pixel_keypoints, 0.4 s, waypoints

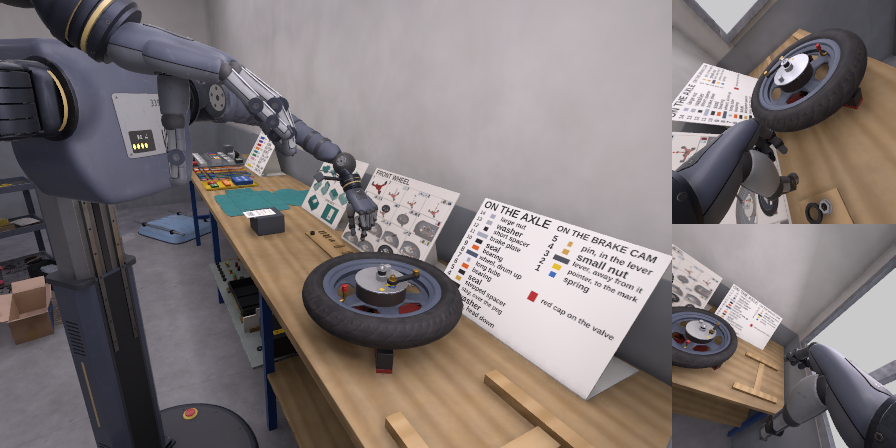R -110 -70 380, 23 89 39, 93 -32 18, 96, tips 15 -11 124, 21 103 125, 4 105 126, -13 105 122, -28 103 103. L 67 31 1097, -1 94 34, -53 -29 80, 19, tips 15 -23 124, 15 -71 126, 6 -44 74, -10 -40 66, -21 -39 59. Base. Camera 523, 2 -94 -34

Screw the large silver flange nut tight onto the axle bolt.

R351212499341423499448376499t500500500i500501500m501500500r500501500l500500500 L513477569510527564515532571t500498499i500504500m500500500r499500500l500500500 B500500500
